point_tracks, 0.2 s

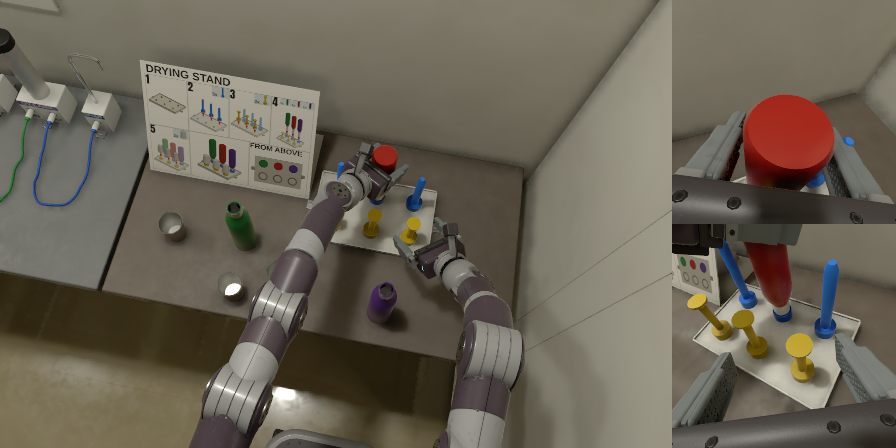R 185 22 1323, -36 -48 80, 90 -39 17, 94. L 120 -145 1346, 57 -44 70, 76 62 -22, 72. Base. Camera 2193, 2 -37 -93
0: (445.2, 261.3, 1.228)
1: (395.1, 243.0, 1.314)
2: (439.9, 222.8, 1.333)
10: (359.2, 180.0, 1.263)
11: (403.4, 171.4, 1.336)
12: (372.1, 147.5, 1.356)
base: (0.000, 0.000, 0.000)

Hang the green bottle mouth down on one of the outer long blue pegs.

10: (351.7, 185.6, 1.244)
11: (396.9, 176.4, 1.317)
12: (365.2, 152.1, 1.337)
